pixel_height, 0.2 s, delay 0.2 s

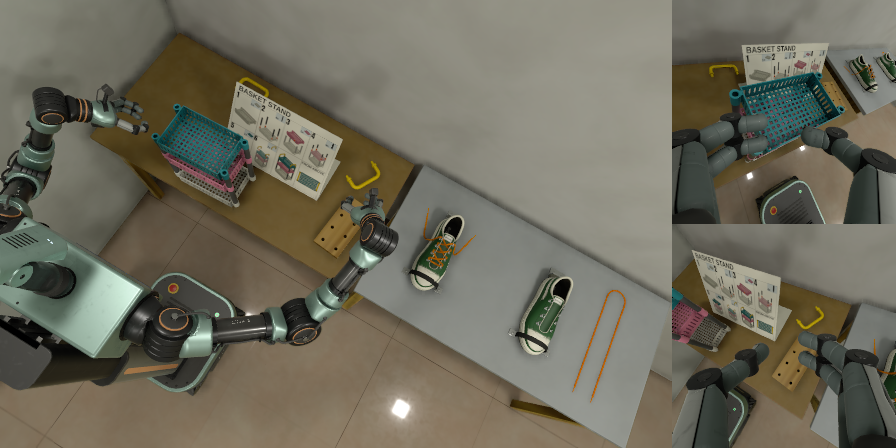R 177 1164 414, -8 74 67, 100 10 1, 30, tips 0 -24 145, 12 23 147, -12 23 147. L -438 1165 639, 73 63 25, 52 -28 -81, 30, tips 0 25 129, 12 -23 131, -12 -23 131. Base. Camera 1607, 9 96 28, 100 -9 0

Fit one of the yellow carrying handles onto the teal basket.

R359200443500500500501t500500501i500500500m500500500 L144119443500500500499t500500500i500499500m500499500 B507508488
